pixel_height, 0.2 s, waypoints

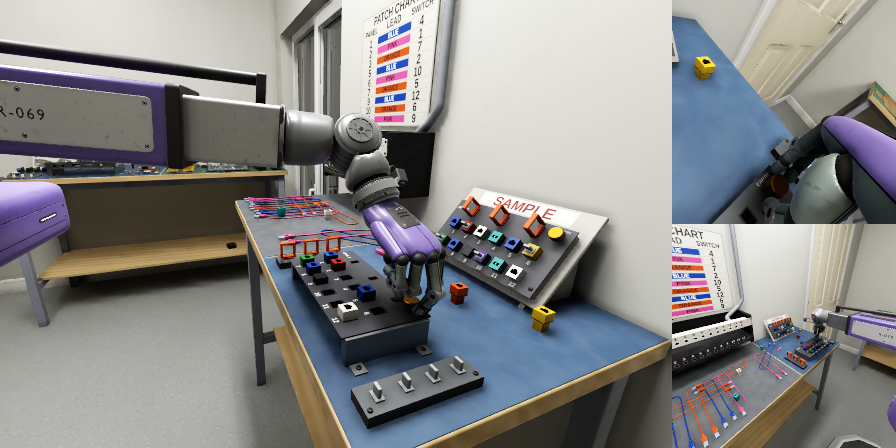R 106 223 384, 0 100 0, 62 0 -79, 24, tips 15 28 122, 24 66 123, 6 67 122, -9 31 78, -18 32 70. Base. Camera 285, 0 29 96, 100 -2 0

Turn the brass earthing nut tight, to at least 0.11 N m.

R410298062500500500493t500504500i500496500m500496500r500500499l500500500 B500500500
